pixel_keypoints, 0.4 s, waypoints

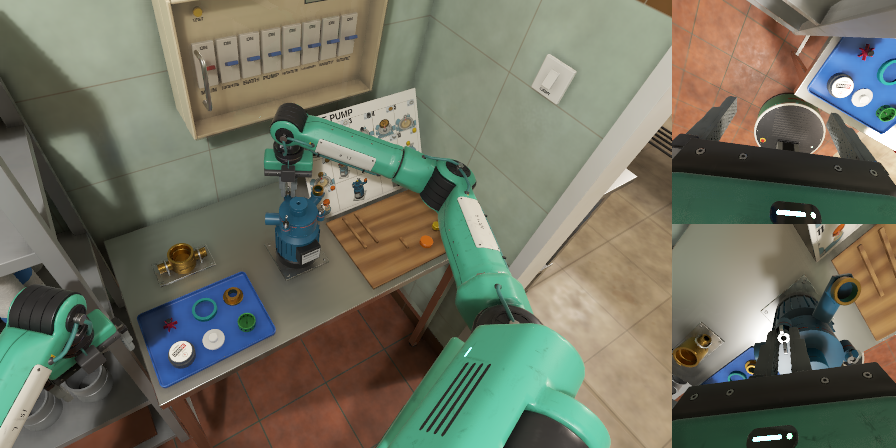R -121 -83 1082, -10 63 77, 99 3 10, 14. L -424 257 765, -9 63 77, 62 -57 54, 110. Base. Camera 996, 9 -63 -77

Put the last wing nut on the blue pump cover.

R452398501442448502461453499 L238670500 B500500500
